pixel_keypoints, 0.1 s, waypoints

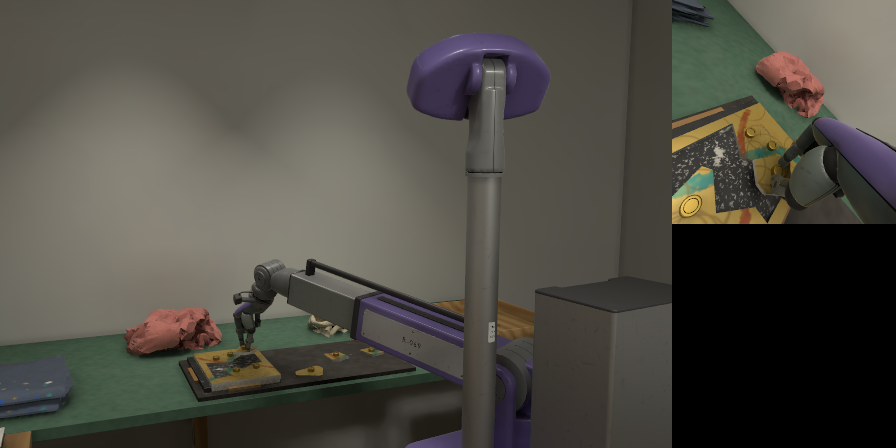R -240 317 1759, 0 99 11, -59 -9 80, 0, tips 15 36 122, 16 63 122, 7 33 70, -8 28 64, -17 31 57. Base. Camera 601, 0 -99 -12

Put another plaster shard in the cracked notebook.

R396613487399682487394679486t501510496i501491498m500500500r500500499l500500500 B499500500
